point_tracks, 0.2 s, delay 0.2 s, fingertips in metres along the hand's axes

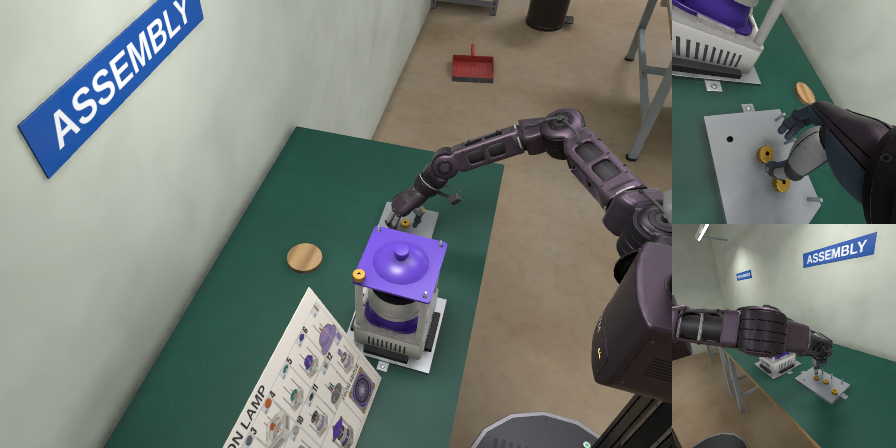R 175 8 1412, 3 67 74, -95 26 -19, 40, tips 12 13 104, 20 66 105, 5 65 105, -8 34 56, -18 33 50. Base. Camera 1124, -3 -67 -74
0: (407.2, 192.6, 1.323)
1: (415.2, 223.2, 1.418)
2: (393.4, 229.3, 1.406)
3 thumb: (0.012, 0.013, 0.104)
4 index: (0.020, 0.066, 0.105)
5 middle: (0.005, 0.065, 0.105)
6 ring: (-0.008, 0.034, 0.056)
7 little: (-0.018, 0.033, 0.050)
base: (0.000, 0.000, 0.000)

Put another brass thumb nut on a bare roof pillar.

0: (406.9, 193.7, 1.326)
1: (414.8, 224.1, 1.421)
2: (393.1, 230.2, 1.409)
3 thumb: (0.011, 0.012, 0.104)
7 little: (-0.017, 0.033, 0.050)
